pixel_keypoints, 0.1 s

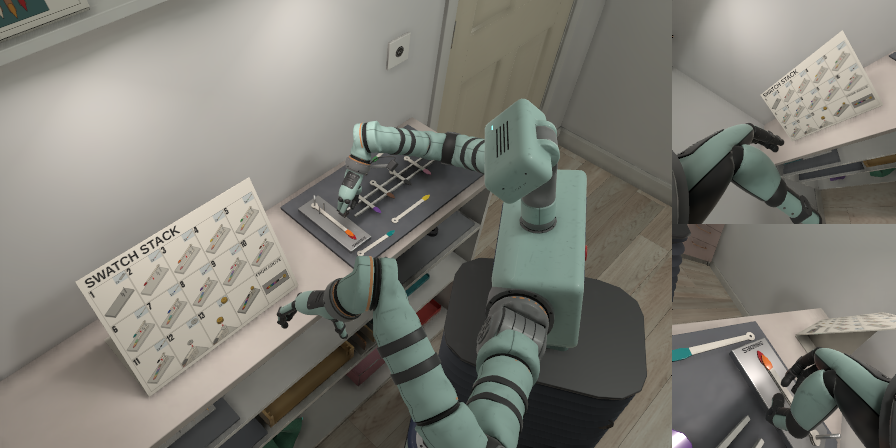R 34 -33 1542, -1 66 75, -56 62 -55, 5, tips 15 27 91, 15 52 92, 6 36 62. L -36 172 994, 0 67 75, 96 22 -19, 81, tips 13 10 103, 18 -89 104, 3 -90 105. Base. Camera 1184, 0 -67 -75

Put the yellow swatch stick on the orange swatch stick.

R531425507528471506527477508t500500500i500499500m500500500 L476587500506662500450640500 B500500500
